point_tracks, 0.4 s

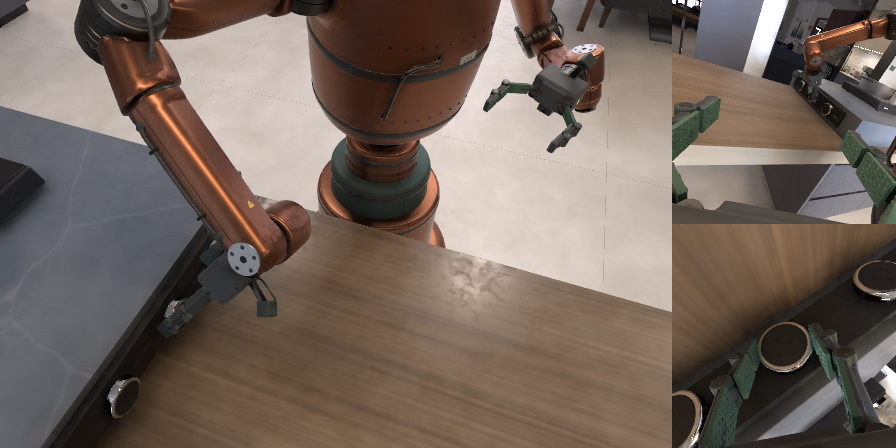R -262 154 846, -68 54 49, -32 38 -87, 62. L 356 -190 970, -70 59 -41, -71 -60 35, 138. Camera 815, 0 -65 -76
0: (221.9, 278.6, 0.788)
1: (195.3, 300.4, 0.882)
2: (167.1, 326.4, 0.810)
10: (548.8, 96.3, 1.019)
11: (483.7, 104.9, 0.998)
12: (551.8, 148.1, 0.942)

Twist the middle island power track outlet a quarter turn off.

0: (208.8, 293.6, 0.759)
1: (191.3, 298.1, 0.867)
2: (167.7, 331.6, 0.819)
10: (548.7, 96.3, 1.019)
11: (483.7, 104.8, 0.998)
12: (551.7, 148.0, 0.942)
